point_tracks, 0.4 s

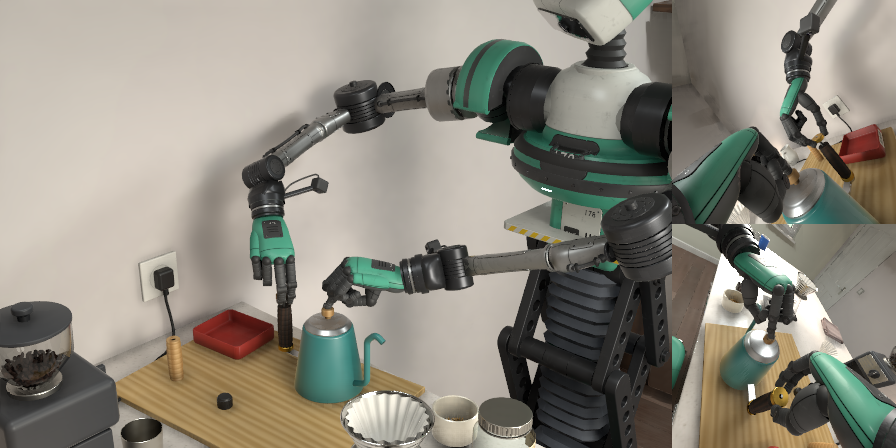R -95 124 1469, 1 93 36, 20 35 -91, 21, tips 15 28 124, 24 65 126, 7 64 125, -9 40 59, -21 40 53. L -7 138 1398, -64 70 32, 77 61 18, 0, tips 21 -44 80, 17 -51 125, 6 -44 75, -10 -40 66, -22 -39 60. Base. Camera 811, -1 -93 -37
0: (279.8, 229.9, 1.425)
1: (280.7, 287.0, 1.487)
2: (283.9, 296.9, 1.450)
3: (0.015, 0.028, 0.124)
4: (0.024, 0.065, 0.126)
5: (0.007, 0.064, 0.125)
6: (-0.009, 0.040, 0.059)
7: (-0.021, 0.040, 0.053)
10: (376.6, 255.7, 1.360)
11: (335.2, 307.5, 1.400)
12: (326.2, 300.5, 1.396)
13: (0.021, -0.044, 0.080)
14: (0.017, -0.051, 0.125)
15: (0.006, -0.044, 0.075)
16: (-0.010, -0.040, 0.066)
17: (-0.022, -0.039, 0.060)
base: (0.000, 0.000, 0.000)

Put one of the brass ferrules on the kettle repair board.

0: (265.9, 219.1, 1.390)
1: (269.1, 279.7, 1.446)
2: (269.4, 286.1, 1.422)
3: (0.017, 0.037, 0.123)
4: (0.023, 0.059, 0.124)
5: (0.006, 0.060, 0.124)
6: (-0.010, 0.043, 0.057)
7: (-0.021, 0.041, 0.052)
10: (375.7, 259.5, 1.361)
11: (335.0, 311.6, 1.402)
12: (325.9, 304.7, 1.398)
13: (0.021, -0.045, 0.080)
14: (0.017, -0.049, 0.124)
15: (0.006, -0.043, 0.075)
16: (-0.010, -0.040, 0.067)
17: (-0.022, -0.039, 0.059)
